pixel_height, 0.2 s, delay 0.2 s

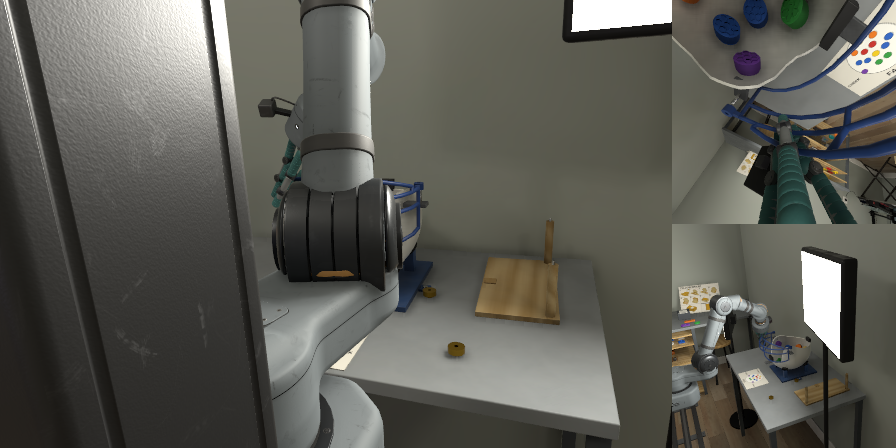R -116 212 908, -49 78 38, 55 62 -56, 14. Base. Camera 437, -2 29 96, 100 7 0

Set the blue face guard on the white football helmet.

R281198219500500499487 B500500500
